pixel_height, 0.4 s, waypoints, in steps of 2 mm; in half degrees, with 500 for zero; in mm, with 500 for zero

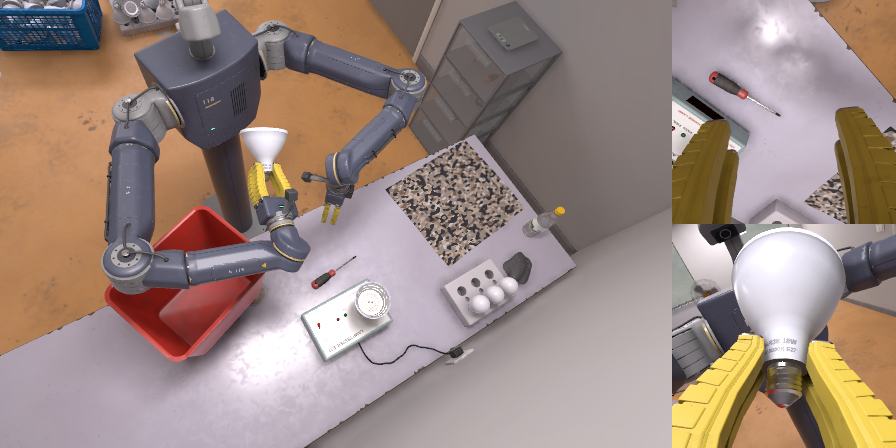R -68 916 536, -31 -1 95, 84 46 28, 30. L 136 1137 542, 0 100 0, 19 0 98, 81. Camera 1473, 12 91 39, 99 -13 0

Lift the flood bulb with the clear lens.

R273158318543498515491 L328236116499461500489
